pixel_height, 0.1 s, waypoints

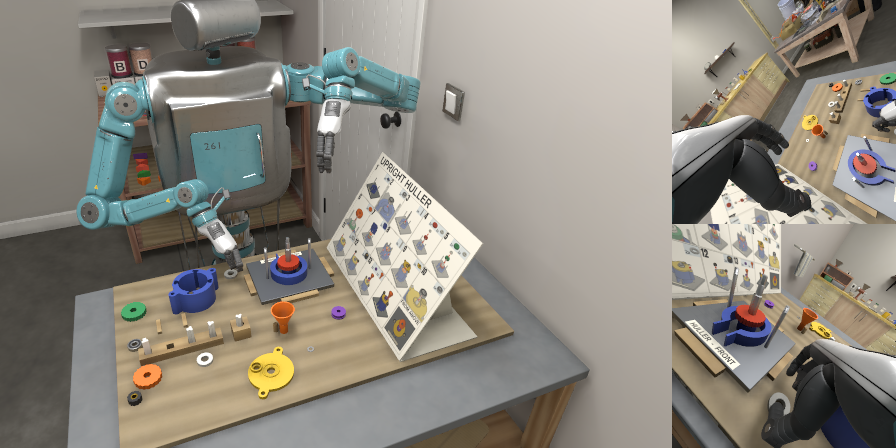R -262 834 1051, 18 98 11, 54 0 -84, 28, tips 16 17 107, 16 77 108, 6 44 74. L -12 523 1064, 0 100 0, 14 0 99, 68, tips 15 -5 124, 23 -88 126, 7 -88 125. Base. Camera 881, 1 55 83, 100 -1 0

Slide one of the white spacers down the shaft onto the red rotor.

R233266042500500500501t501499500i500500500m500500500 L327159357500500500501t500500500i501500500m500501500 B500500500
